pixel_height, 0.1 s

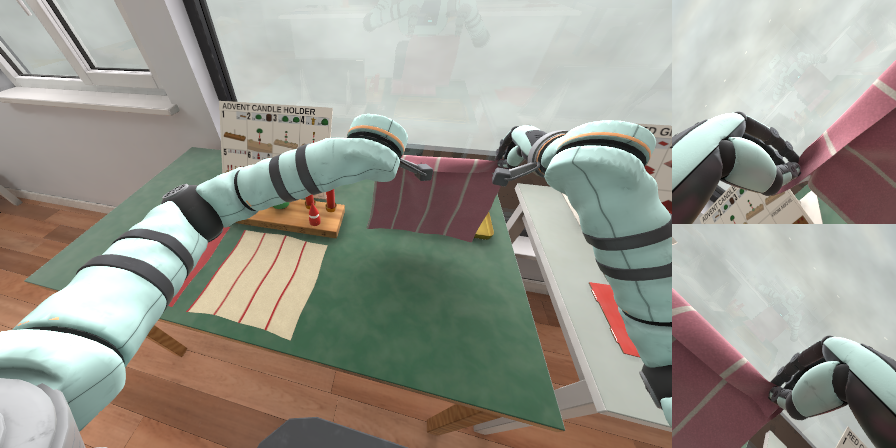R 310 278 418, 9 88 47, 16 -48 86, 0, tips 14 38 102, 17 49 105, 3 47 104. L 83 279 458, 8 88 47, -16 48 -86, 0, tips 15 -38 102, 20 -49 105, 4 -48 104. Base. Head 15 38. Camera 587, -3 72 69, 100 4 0

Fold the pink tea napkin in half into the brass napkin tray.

R503156313502498500500t502518491i499485494m501495498 L384150313502499499500t501482490i497514494m500506497 B500500500 E501500
